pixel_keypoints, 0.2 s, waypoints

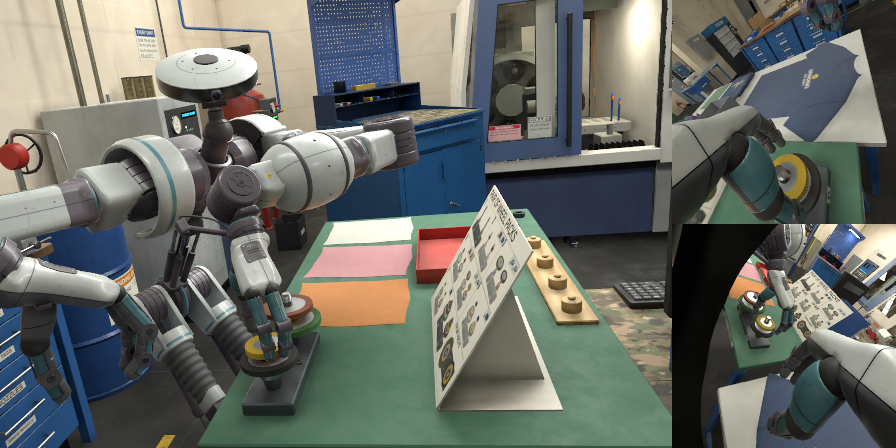R -290 180 656, 11 96 27, 80 -25 55, 58, tips 21 18 154, 30 97 155, 6 97 155. L -124 188 917, 11 95 28, -45 -21 87, 92, tips 21 -2 153, 30 -114 155, 6 -114 154. Base. Camera 546, -11 -95 -28

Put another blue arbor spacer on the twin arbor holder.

R237583499228739502292703498t500500500i500500500m500500500 L413541493415626491436660495t500500500i500499500m500500500 B500500500
